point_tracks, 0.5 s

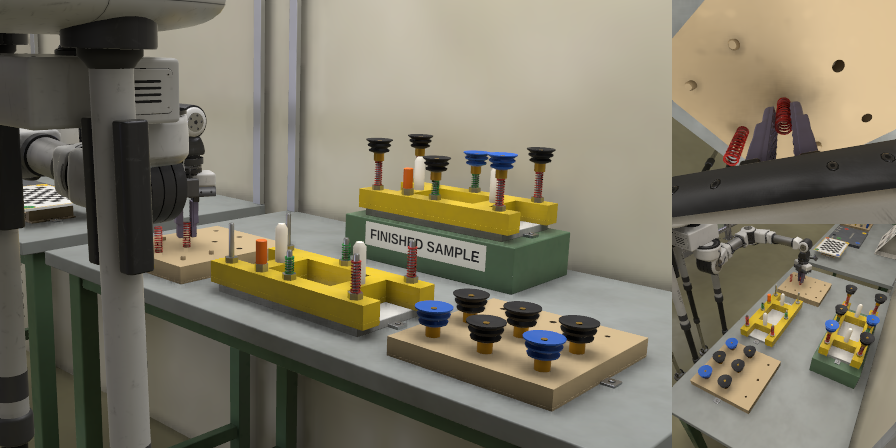R -303 15 1708, -3 98 21, 92 -6 39, 16. Base. Camera 407, 2 -98 -21
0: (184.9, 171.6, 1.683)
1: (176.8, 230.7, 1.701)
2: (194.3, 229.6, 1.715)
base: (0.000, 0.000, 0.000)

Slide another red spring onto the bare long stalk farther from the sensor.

0: (198.4, 155.3, 1.662)
1: (194.0, 215.2, 1.683)
2: (203.8, 214.6, 1.691)
